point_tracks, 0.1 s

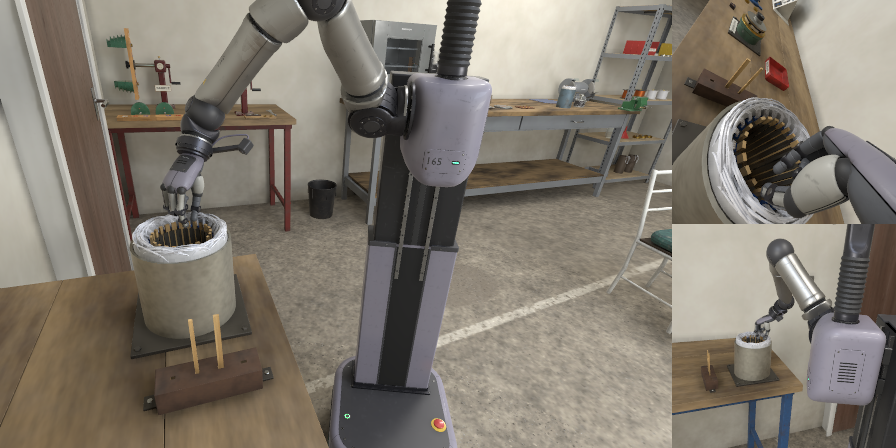R -270 -10 707, -6 90 43, -28 40 -87, 6, tips 12 27 104, 13 53 105, 6 37 62, -8 34 55. Base. Camera 498, 6 -90 -43
0: (181.0, 154.1, 0.655)
1: (192.8, 215.1, 0.718)
2: (184.3, 220.5, 0.696)
3: (0.012, 0.027, 0.104)
4: (0.013, 0.053, 0.105)
5: (0.006, 0.037, 0.062)
6: (-0.008, 0.034, 0.055)
base: (0.000, 0.000, 0.000)

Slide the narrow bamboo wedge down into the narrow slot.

0: (181.2, 159.2, 0.659)
1: (193.1, 219.4, 0.723)
2: (184.2, 225.2, 0.699)
3: (0.013, 0.025, 0.105)
5: (0.005, 0.037, 0.061)
6: (-0.008, 0.034, 0.056)
